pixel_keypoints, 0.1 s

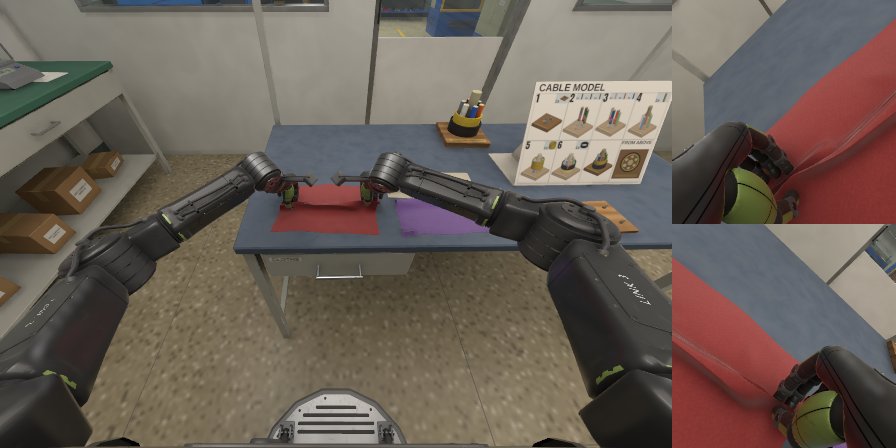R 88 -62 713, 1 63 78, -5 -78 62, 0, tips 16 45 121, 21 59 125, 4 60 124, -13 56 122, -28 57 109. L -132 -59 732, 0 66 75, -11 75 -65, 19, tips 16 -36 121, 21 -67 124, 4 -72 124, -13 -71 121, -28 -74 109. Base. Head 0 48. Camera 1319, 0 -67 -74

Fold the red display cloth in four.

R533418500t501513494i500490497m500495498r500501500l500500500 L449422499453480493457461505t499513503i500495501m500499501r500498500l500499500 B500500500
